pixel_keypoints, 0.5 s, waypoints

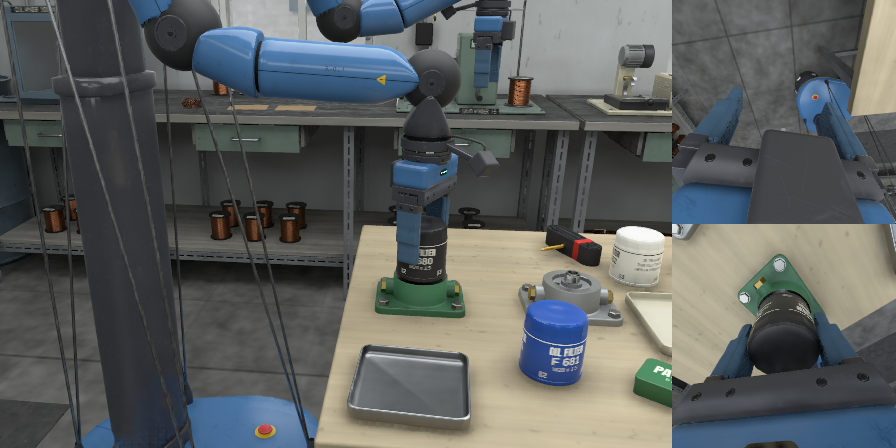R 119 29 833, 0 94 34, -58 28 -77, 68. L 311 -299 1245, 0 94 34, -42 31 -85, 94. Base. Camera 398, 0 -94 -34

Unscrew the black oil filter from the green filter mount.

R589398499590513495580538503 L654191501643287501654278501 B500500500
